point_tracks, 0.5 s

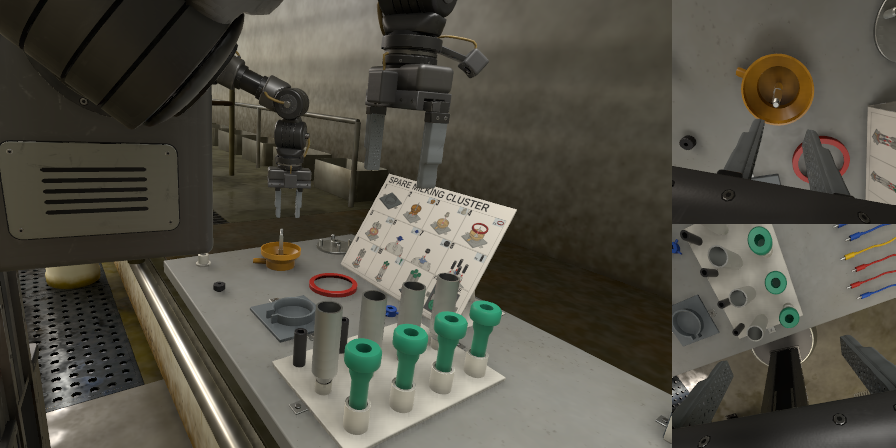R 77 -70 534, -7 96 29, 44 29 -85, 110. L -131 -30 1148, -7 96 28, 98 2 20, 40. Base. Camera 460, 7 -96 -29
0: (407.9, 66.5, 0.500)
1: (369.8, 159.3, 0.590)
2: (428.4, 177.8, 0.479)
10: (288.6, 167.8, 1.114)
11: (297.9, 212.0, 1.154)
12: (275.5, 211.6, 1.142)
base: (0.000, 0.000, 0.000)

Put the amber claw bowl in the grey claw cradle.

0: (408.0, 66.9, 0.500)
1: (369.8, 159.6, 0.590)
2: (428.5, 178.1, 0.479)
10: (283.0, 172.7, 1.129)
11: (292.5, 216.6, 1.165)
12: (270.4, 215.4, 1.161)
